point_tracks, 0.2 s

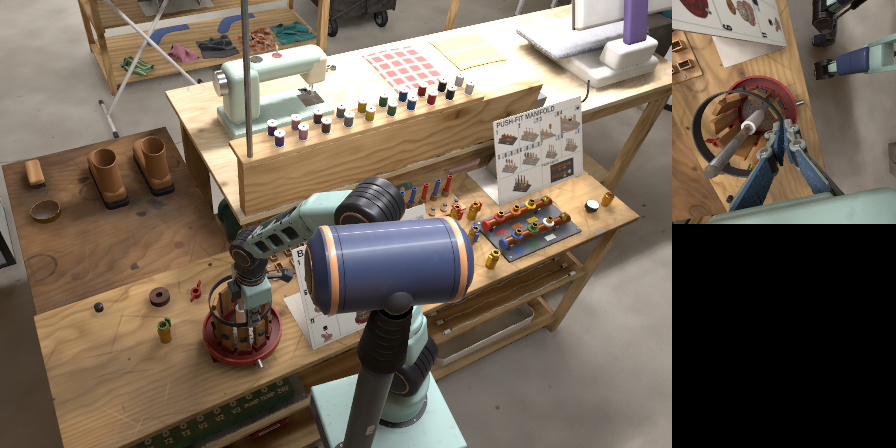R -204 230 1385, -10 65 75, 46 70 -54, 3. Base. Camera 1378, 8 -69 -72
0: (250.7, 289.9, 1.295)
1: (249.5, 313.8, 1.391)
2: (253.1, 321.3, 1.379)
base: (0.000, 0.000, 0.000)

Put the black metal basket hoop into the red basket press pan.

0: (251.0, 291.5, 1.298)
1: (249.8, 315.5, 1.394)
2: (252.9, 322.0, 1.383)
